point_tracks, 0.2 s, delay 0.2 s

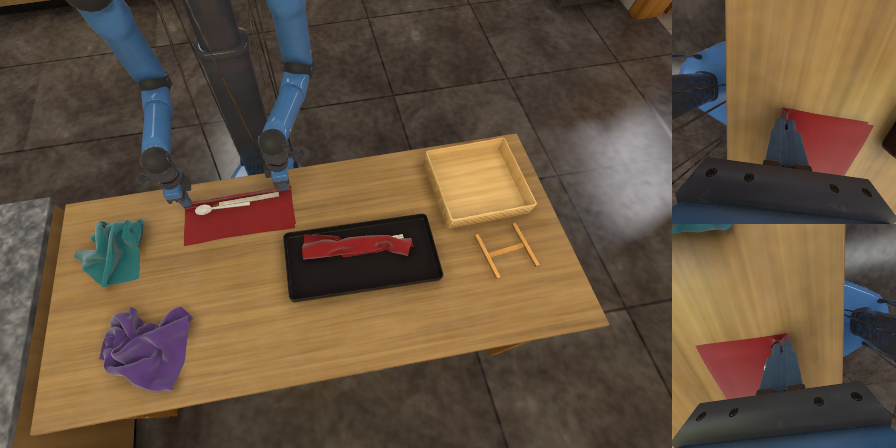R -490 -72 1255, 3 46 89, -18 -87 45, 2. L -173 -127 1276, 2 45 89, 17 88 -45, 2. Base. Camera 1121, -2 -44 -90
0: (170.1, 180.6, 1.149)
1: (185.0, 203.8, 1.250)
2: (185.1, 198.1, 1.260)
10: (277.1, 163.3, 1.169)
11: (283.1, 187.4, 1.271)
12: (282.4, 181.9, 1.281)
base: (0.000, 0.000, 0.000)

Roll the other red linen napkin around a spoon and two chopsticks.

0: (170.2, 186.3, 1.140)
1: (185.2, 209.0, 1.242)
2: (185.1, 202.7, 1.253)
10: (277.8, 168.5, 1.161)
11: (283.9, 192.4, 1.263)
12: (283.1, 186.3, 1.274)
